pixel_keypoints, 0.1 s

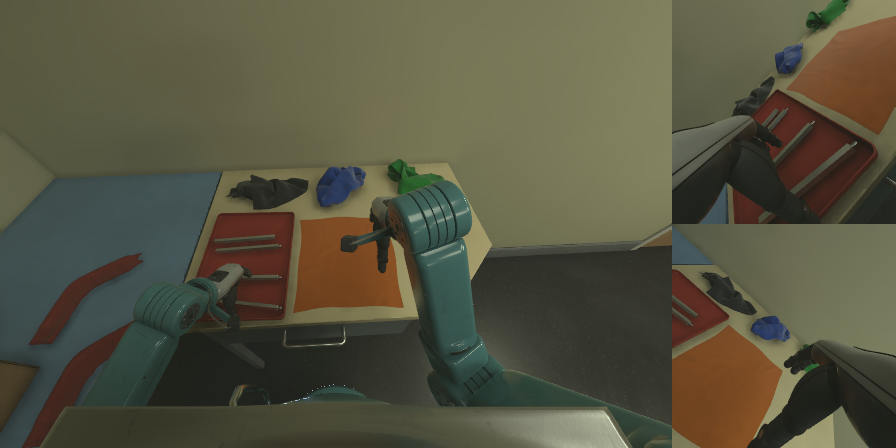R 85 32 489, 0 62 78, 0 -78 62, 96, tips 15 -12 123, 21 106 124, 4 106 125. L -228 170 592, 0 62 78, -9 78 -62, 67, tips 15 9 124, 15 -102 125, 6 -44 74. Base. Head 0 52. Camera 1427, 0 -62 -78

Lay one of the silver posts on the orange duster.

L387569502400626512410585492t500487499i500514497m500500500 B500500500 E500500
